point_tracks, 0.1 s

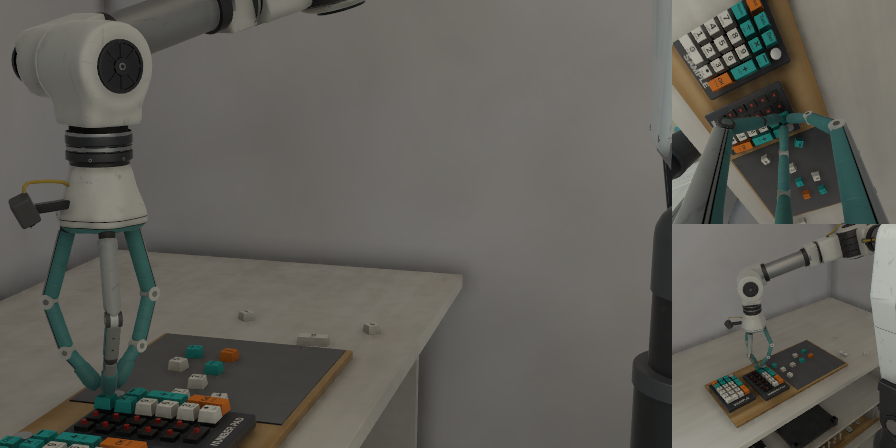R -215 144 1000, -1 98 19, -34 -18 92, 10, tips 0 -12 200, 10 5 200, -10 5 200. Base. Camera 399, 1 -98 -20
0: (101.5, 251.3, 0.977)
1: (107.8, 381.4, 0.986)
2: (103.3, 371.3, 1.014)
3: (0.000, -0.012, 0.200)
4: (0.010, 0.005, 0.200)
5: (-0.010, 0.005, 0.200)
base: (0.000, 0.000, 0.000)

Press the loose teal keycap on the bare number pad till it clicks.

0: (101.9, 257.3, 0.978)
1: (107.5, 385.5, 0.991)
2: (104.3, 378.4, 1.011)
3: (0.000, -0.007, 0.200)
4: (0.005, 0.002, 0.200)
5: (-0.005, 0.002, 0.200)
